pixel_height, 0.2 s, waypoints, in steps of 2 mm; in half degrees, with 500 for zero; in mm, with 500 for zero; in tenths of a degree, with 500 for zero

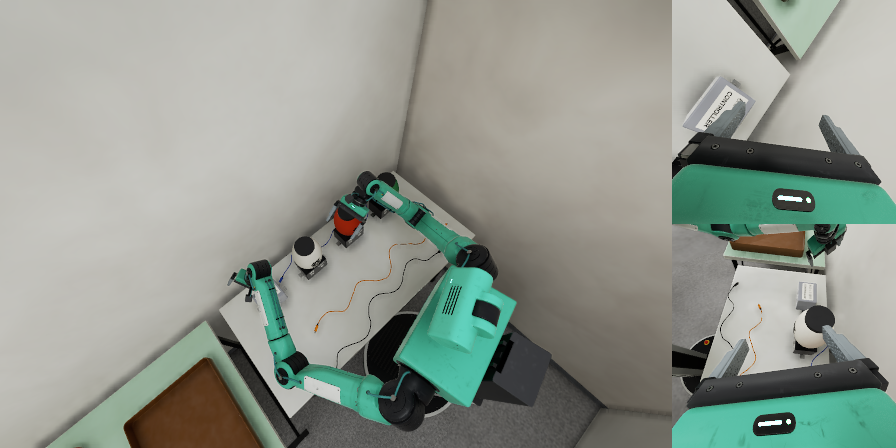R -49 1027 530, -54 67 -52, -79 -18 58, 110. L -477 1192 334, -58 81 -11, -80 -53 29, 110. Base. Camera 2202, -6 88 47, 100 7 0

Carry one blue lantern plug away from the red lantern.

R340226588500500500500 L253284484502509465500 B500500500
